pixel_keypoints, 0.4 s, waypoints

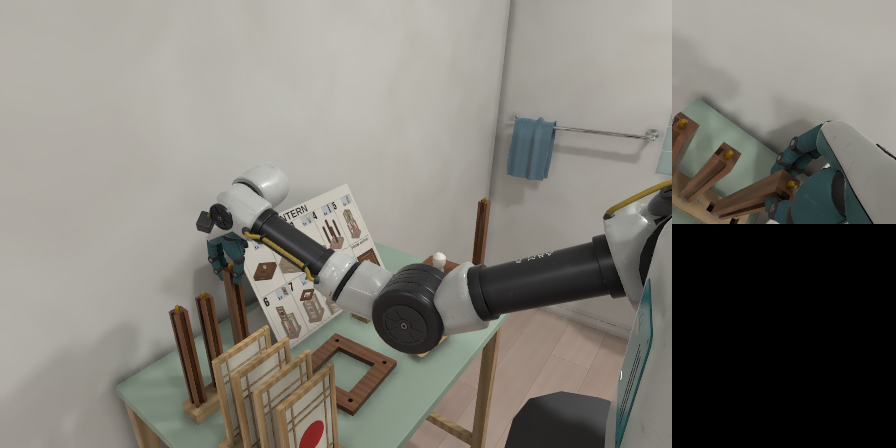R -202 98 868, 4 90 43, -77 -25 59, 16, tips 16 31 124, 23 62 125, 7 62 126, -10 41 58, -21 41 52. Base. Camera 714, -4 -90 -43

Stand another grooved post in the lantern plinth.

R435462540445546547437542536t502527489i498488495m499486493r499501498l500501498 B500500500
